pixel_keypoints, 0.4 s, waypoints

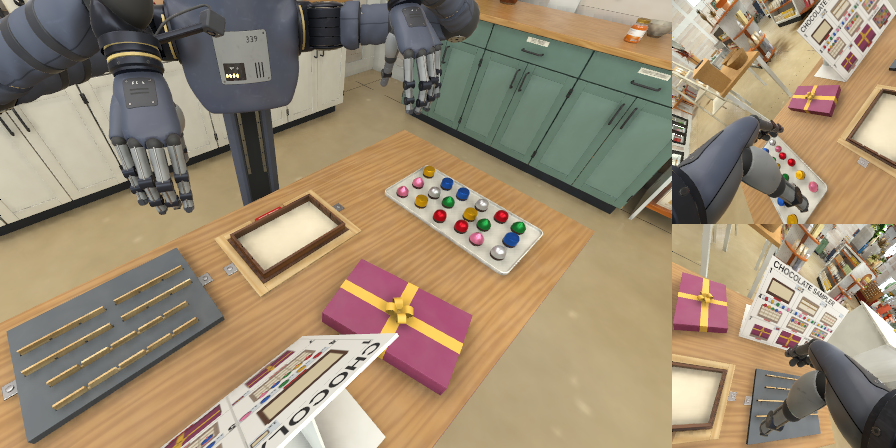R -220 -66 451, -4 69 72, 33 69 -64, 96, tips 15 -12 123, 20 106 124, 4 94 125, -13 101 122, -28 103 103. L 117 -247 592, -4 69 72, -33 -69 64, 96, tips 15 12 123, 21 -106 124, 4 -106 125, -13 -107 122, -28 -104 102. Base. Camera 515, 4 -69 -72

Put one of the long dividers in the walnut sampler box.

R316308500347404484348461518t500500500i495500500m502450454r503438445l507436460 L574193500 B500500500
